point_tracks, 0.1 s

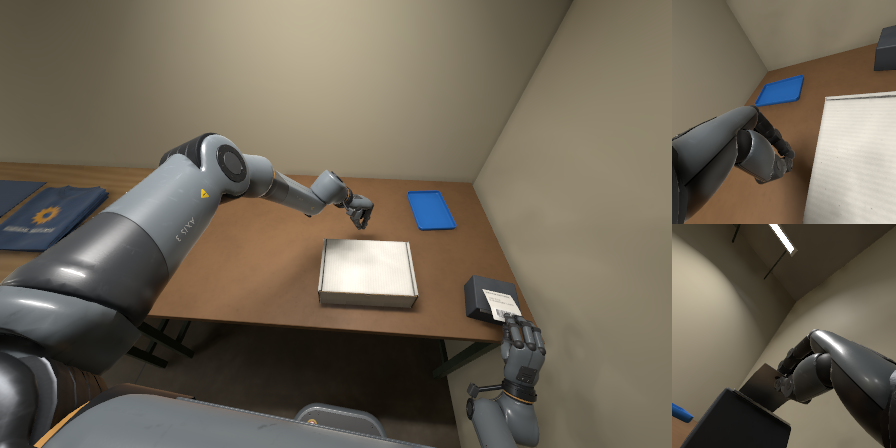R 445 248 623, 26 -65 71, 3 -73 -68, 0, tips 17 41 123, 24 53 124, 6 54 124, -13 52 120. L 88 3 818, 8 74 66, -79 45 -42, 0, tips 14 -38 122, 24 -47 124, 6 -44 69, -13 -41 62. Base. Head 9 49. Camera 745, 0 -66 -75
0: (522.3, 370.7, 0.538)
1: (506.6, 321.6, 0.630)
2: (510.6, 318.0, 0.616)
3: (0.017, 0.041, 0.123)
4: (0.024, 0.053, 0.124)
5: (0.006, 0.054, 0.124)
6: (-0.013, 0.052, 0.120)
10: (360.9, 194.7, 0.738)
11: (358.9, 225.4, 0.813)
12: (363.4, 222.7, 0.822)
13: (0.014, -0.038, 0.122)
14: (0.024, -0.047, 0.124)
15: (0.006, -0.044, 0.069)
16: (-0.013, -0.041, 0.062)
base: (0.000, 0.000, 0.000)
head: (0.151, 0.852)

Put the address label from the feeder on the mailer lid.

0: (526.9, 369.3, 0.517)
1: (509.1, 319.1, 0.611)
2: (513.3, 315.2, 0.598)
3: (0.019, 0.054, 0.118)
4: (0.023, 0.046, 0.121)
5: (0.006, 0.050, 0.123)
10: (360.9, 194.7, 0.737)
11: (358.9, 225.4, 0.813)
12: (363.3, 222.6, 0.821)
13: (0.015, -0.040, 0.122)
14: (0.024, -0.049, 0.124)
16: (-0.013, -0.041, 0.061)
